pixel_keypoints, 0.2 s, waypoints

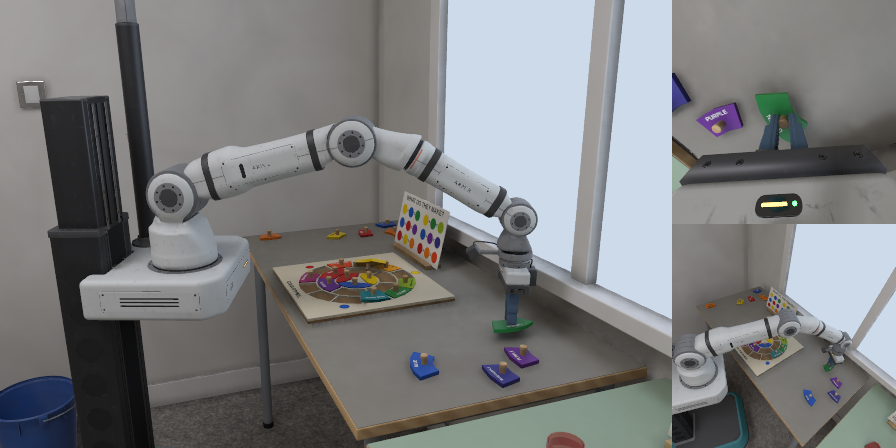R 378 201 1266, 2 96 26, 13 -26 96, 13. Base. Camera 575, -2 -96 -26

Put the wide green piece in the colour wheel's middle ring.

R659535518657615522655610512
